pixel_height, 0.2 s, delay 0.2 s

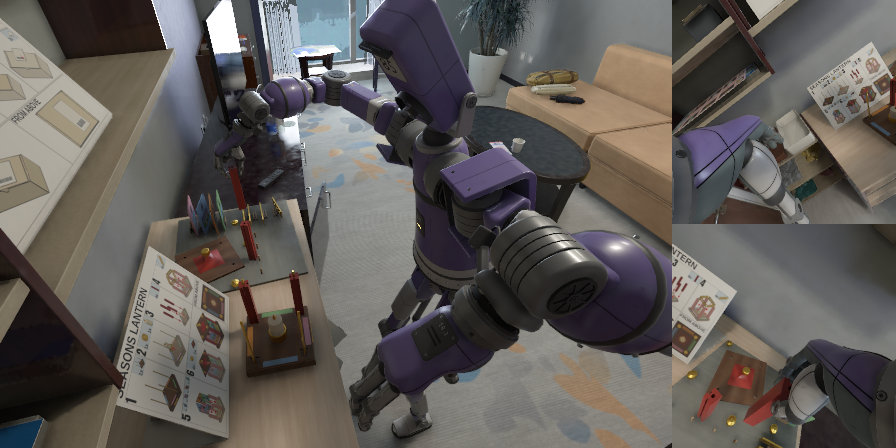R -352 585 985, 0 100 0, -97 0 -24, 18, tips 15 28 124, 25 60 126, 7 62 125, -10 43 56. L 67 430 210, 0 100 0, 97 0 23, 96, tips 15 12 123, 21 -106 124, 4 -106 125, -13 -107 122. Base. Camera 893, -3 63 77, 100 4 0

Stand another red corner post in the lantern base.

R237176345500503499485t504528490i497485494m498488494r500500500 L405386463500500500500
